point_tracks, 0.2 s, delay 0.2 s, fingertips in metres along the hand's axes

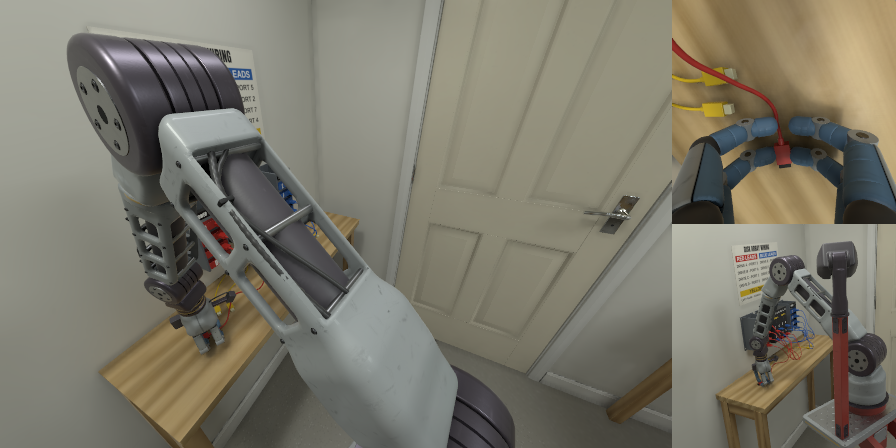R -337 303 649, -4 76 65, 57 55 -62, 10, tips 19 -13 130, 18 13 130, -18 14 131, -18 -16 132. Base. Camera 1414, 0 -86 -51
0: (196.2, 311.2, 0.571)
1: (209.9, 329.7, 0.658)
2: (212.6, 339.0, 0.640)
3 thumb: (0.019, -0.013, 0.130)
4 index: (0.018, 0.013, 0.130)
5 middle: (-0.018, 0.014, 0.131)
6 ring: (-0.018, -0.016, 0.132)
base: (0.000, 0.000, 0.000)

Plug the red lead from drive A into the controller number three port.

0: (194.9, 310.0, 0.574)
1: (209.2, 328.6, 0.661)
2: (211.4, 337.8, 0.643)
3 thumb: (0.019, -0.014, 0.131)
4 index: (0.018, 0.013, 0.131)
5 middle: (-0.018, 0.012, 0.130)
6 ring: (-0.018, -0.010, 0.129)
